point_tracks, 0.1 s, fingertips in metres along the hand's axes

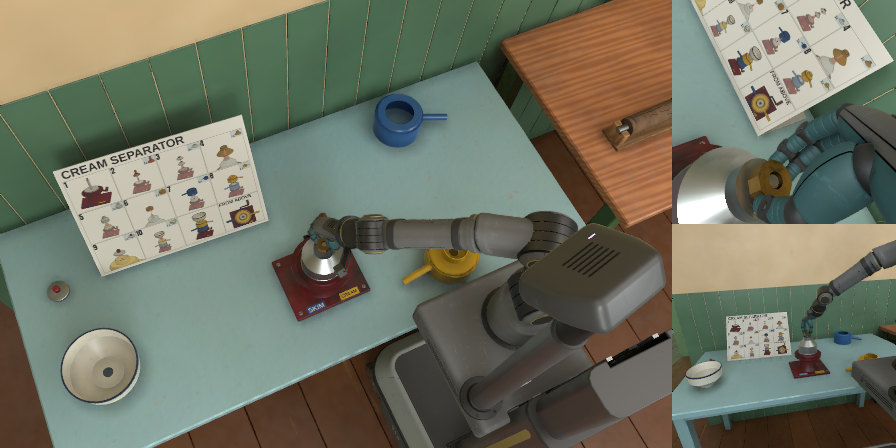R -24 43 1455, -4 44 90, -73 -63 27, 22, tips 12 23 104, 18 58 105, 3 56 105. Base. Camera 2266, 5 -42 -91
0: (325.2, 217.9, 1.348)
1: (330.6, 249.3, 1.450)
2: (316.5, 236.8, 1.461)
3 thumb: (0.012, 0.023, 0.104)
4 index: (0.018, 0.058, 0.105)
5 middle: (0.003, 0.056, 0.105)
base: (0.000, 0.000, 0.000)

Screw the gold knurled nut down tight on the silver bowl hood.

0: (325.2, 218.1, 1.346)
1: (324.4, 247.9, 1.449)
2: (321.4, 236.7, 1.460)
3 thumb: (0.015, 0.041, 0.098)
4 index: (0.017, 0.043, 0.101)
5 middle: (0.004, 0.050, 0.103)
